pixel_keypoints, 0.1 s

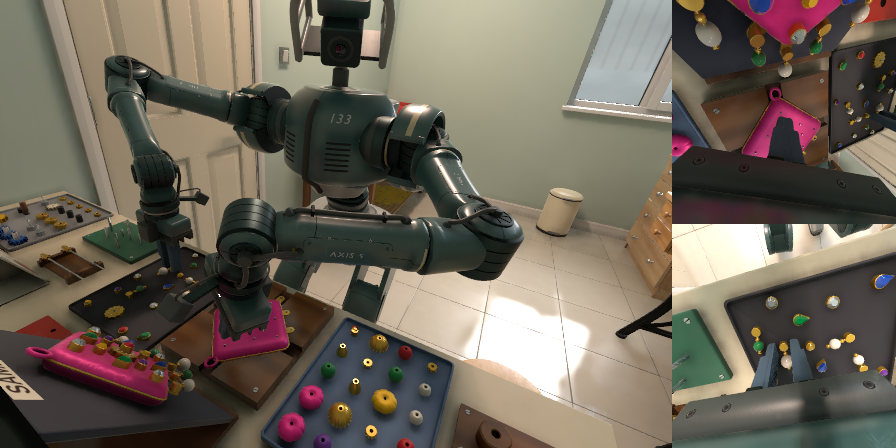R -358 86 707, -8 88 46, 87 29 -41, 18. L -164 158 491, -32 71 62, -54 -68 50, 0. Base. Camera 451, 7 -88 -46

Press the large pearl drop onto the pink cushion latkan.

R328487504330556504342565504 L402583500388644502395664498 B500500500
